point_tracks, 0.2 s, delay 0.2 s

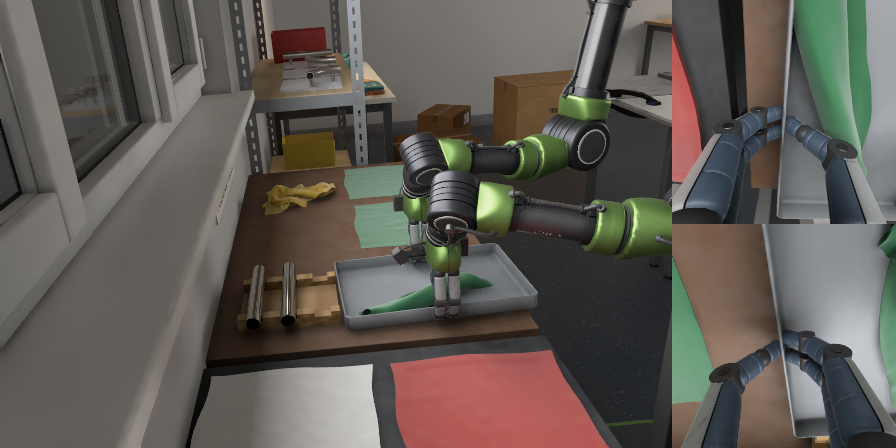R 168 62 1212, 7 92 39, 7 38 -92, 0, tips 0 -9 144, 12 5 146, -12 6 146. L 183 146 1014, 7 92 40, -7 -39 92, 0, tips 0 7 144, 12 -8 147, -12 -7 146. Base. Camera 1370, -7 -92 -39
0: (415.7, 198.8, 1.165)
1: (415.9, 251.2, 1.221)
2: (417.8, 255.4, 1.202)
3: (0.000, -0.009, 0.144)
4: (0.012, 0.005, 0.146)
5: (-0.012, 0.006, 0.146)
10: (441.4, 245.1, 0.967)
11: (439.8, 304.9, 1.023)
12: (442.5, 310.9, 1.005)
13: (0.000, 0.007, 0.144)
14: (0.012, -0.008, 0.147)
15: (-0.012, -0.007, 0.146)
base: (0.000, 0.000, 0.000)

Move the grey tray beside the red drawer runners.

0: (415.8, 200.4, 1.166)
1: (416.0, 252.7, 1.222)
2: (417.9, 256.9, 1.204)
3: (0.000, 0.010, 0.134)
4: (0.012, -0.013, 0.136)
5: (-0.012, -0.010, 0.138)
10: (441.6, 246.8, 0.967)
11: (439.9, 306.2, 1.025)
12: (442.6, 312.5, 1.006)
13: (0.000, -0.013, 0.132)
14: (0.012, 0.007, 0.140)
15: (-0.012, 0.010, 0.137)
